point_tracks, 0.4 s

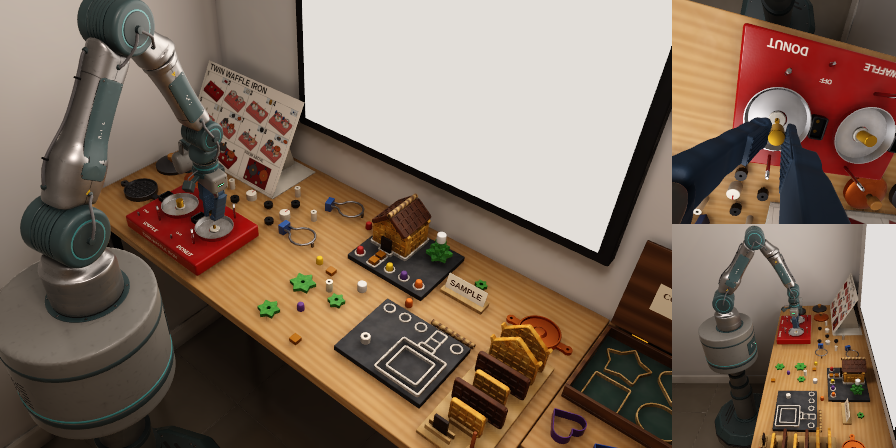R -332 -33 1677, -4 75 66, -69 -50 52, 17. Base. Camera 1139, 0 -77 -63
0: (206.0, 174.3, 1.598)
1: (214.4, 214.0, 1.667)
2: (206.1, 207.1, 1.687)
base: (0.000, 0.000, 0.000)

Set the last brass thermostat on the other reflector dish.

0: (206.2, 179.9, 1.606)
1: (213.4, 218.3, 1.678)
2: (207.3, 213.1, 1.692)
